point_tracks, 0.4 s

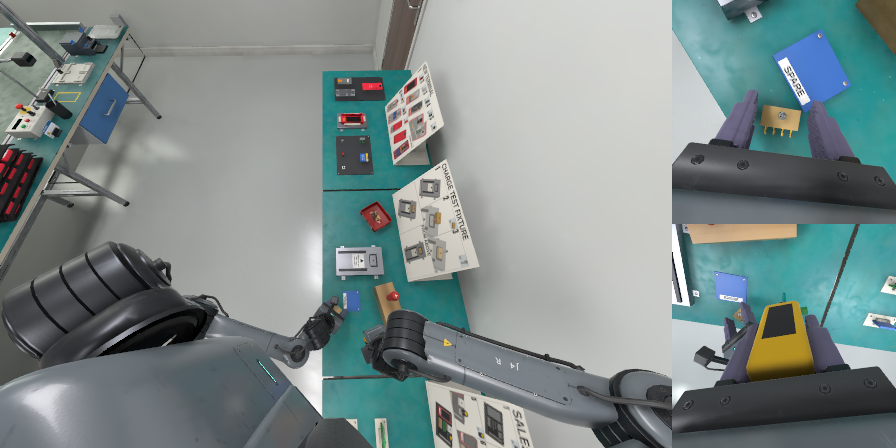R 108 335 628, 0 38 92, 38 86 -36, 46. L 6 326 878, 32 -5 95, 79 56 -24, 55. Base. Camera 971, 0 -38 -92
0: (381.9, 348.3, 0.517)
1: (368.5, 330.5, 0.639)
2: (378.8, 355.3, 0.616)
10: (325.5, 320.2, 0.764)
11: (344.1, 312.5, 0.869)
12: (328.9, 299.9, 0.887)
base: (0.000, 0.000, 0.000)

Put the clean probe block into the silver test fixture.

0: (381.9, 348.3, 0.516)
1: (369.3, 332.3, 0.637)
2: (378.1, 353.4, 0.617)
10: (325.1, 320.6, 0.769)
11: (343.8, 313.0, 0.874)
12: (328.5, 300.4, 0.892)
